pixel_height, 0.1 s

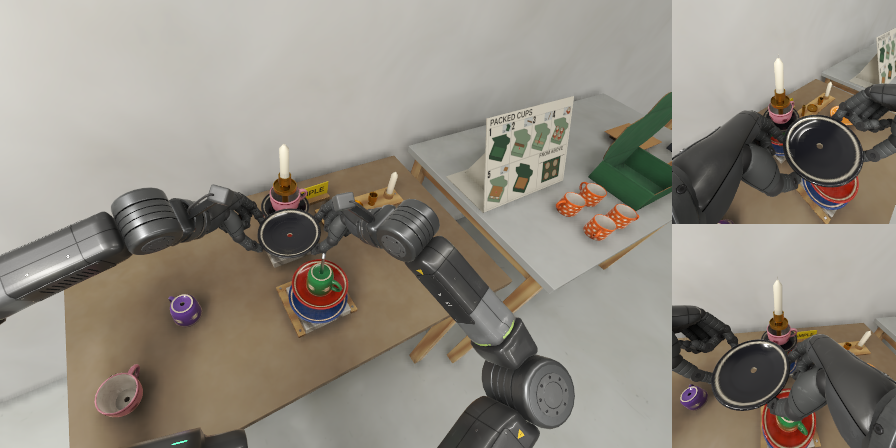R 12 511 400, -57 82 -3, -5 0 100, 32, tips 15 14 124, 14 79 125, 6 43 75, -10 40 66, -21 39 60. L -98 510 397, 57 82 3, 5 0 -100, 32, tips 15 -15 124, 15 -79 125, 6 -44 74, -10 -41 66, -21 -39 60. Base. Camera 786, 8 76 64, 99 -10 0

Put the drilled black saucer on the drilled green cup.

R340233287500500500499t500500500i500500500m500500500r500500500l500500501 L282231288500500499501t501500499i500500500m500500499r500500500l500500500 B500500500
